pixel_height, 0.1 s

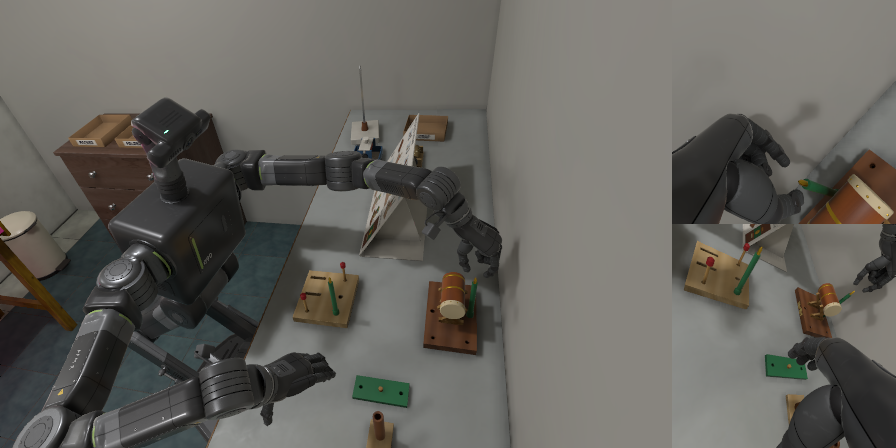R -168 753 385, 0 100 0, 66 0 75, 96, tips 15 -20 119, 21 114 119, 4 115 121, -13 115 117, -28 112 97. L 236 733 640, 0 100 1, -88 -1 47, 16, tips 15 -25 124, 16 -68 125, 6 -44 74, -10 -40 66, -22 -39 60. Base. Camera 925, -8 66 75, 99 12 0

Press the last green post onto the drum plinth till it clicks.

R294392172t500500500i500501499m500500500r500500500l499499500 L476269194t500500500i500500500m500500500r500500499l500500500 B500500500
